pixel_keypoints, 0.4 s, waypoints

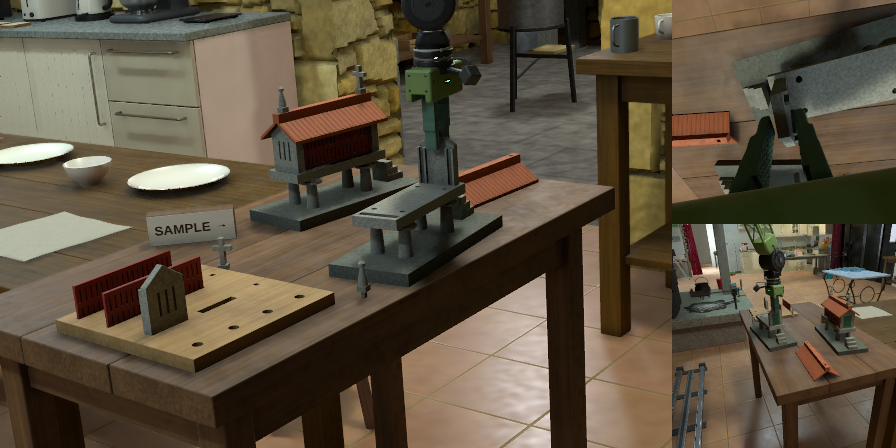R 169 -126 1860, 8 96 28, -54 28 -79, 25. Base. Camera 548, -8 -96 -28

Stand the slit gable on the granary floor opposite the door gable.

R589246490602348493586359488 B500500500
